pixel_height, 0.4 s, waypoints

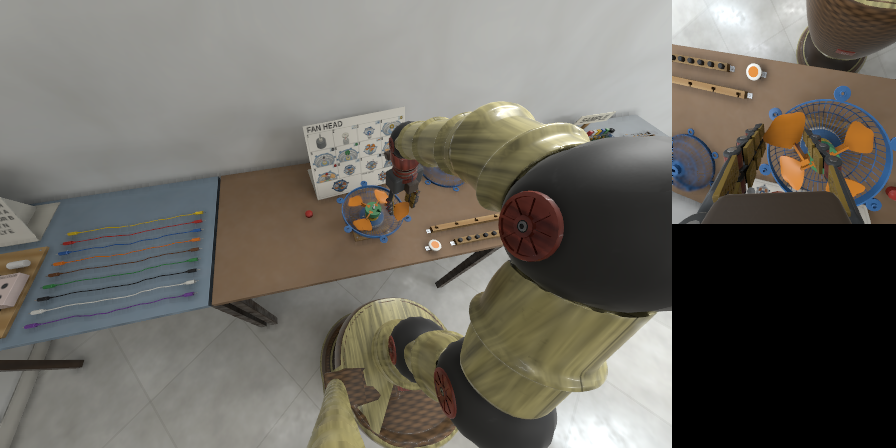R 219 615 444, 19 98 4, -88 19 -43, 61. Base. Camera 791, 0 86 52, 100 0 0

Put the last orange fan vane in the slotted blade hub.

R392209157499500502492 B500501500
